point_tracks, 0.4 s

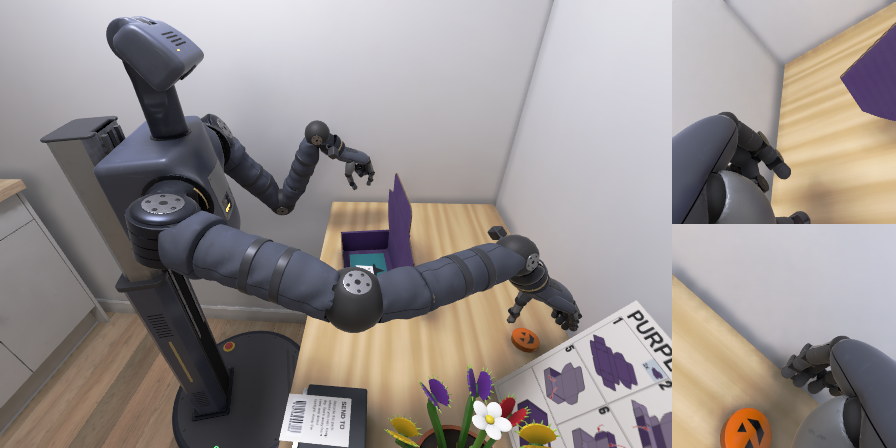R 430 200 689, 5 82 57, 100 -5 0, 82, tips 15 -2 125, 21 95 125, 4 95 126, -13 96 122, -28 97 106. L 84 -131 1038, 18 79 59, -95 29 -9, 18, tips 15 -23 125, 15 -70 125, 6 -43 74, -10 -40 66, -22 -39 60. Base. Camera 660, -4 -82 -57
0: (553.3, 275.5, 0.620)
1: (510.5, 316.9, 0.689)
2: (557.7, 314.4, 0.688)
3: (0.015, -0.002, 0.125)
4: (0.021, 0.095, 0.125)
5: (0.004, 0.095, 0.126)
6: (-0.013, 0.096, 0.122)
7: (-0.028, 0.097, 0.106)
10: (355.6, 148.8, 0.967)
11: (355.2, 184.4, 1.036)
12: (366.3, 181.2, 1.039)
13: (0.015, -0.023, 0.125)
14: (0.015, -0.070, 0.125)
15: (0.006, -0.043, 0.074)
16: (-0.010, -0.040, 0.066)
17: (-0.022, -0.039, 0.060)
base: (0.000, 0.000, 0.000)

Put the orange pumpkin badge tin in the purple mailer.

0: (546.6, 291.6, 0.640)
1: (507.4, 330.1, 0.709)
2: (549.7, 327.9, 0.709)
3: (0.015, 0.006, 0.126)
4: (0.021, 0.091, 0.126)
5: (0.004, 0.093, 0.126)
6: (-0.013, 0.093, 0.122)
7: (-0.028, 0.095, 0.107)
10: (355.6, 148.8, 0.967)
11: (355.3, 184.4, 1.036)
12: (366.3, 181.2, 1.040)
14: (0.014, -0.069, 0.125)
16: (-0.010, -0.040, 0.067)
17: (-0.021, -0.039, 0.060)
